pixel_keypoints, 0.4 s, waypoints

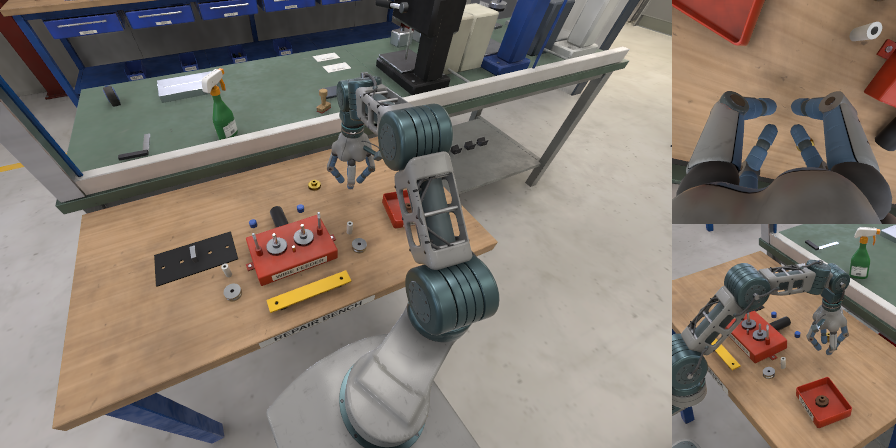R 44 -139 914, 0 65 76, -100 -1 2, 35, tips 0 -27 157, 27 0 157, 0 27 157, -27 0 157. Base. Camera 687, 0 -65 -76

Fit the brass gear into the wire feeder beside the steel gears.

R474377551486425547467424547t500500500i500500500m500500500r500500500 B500500500
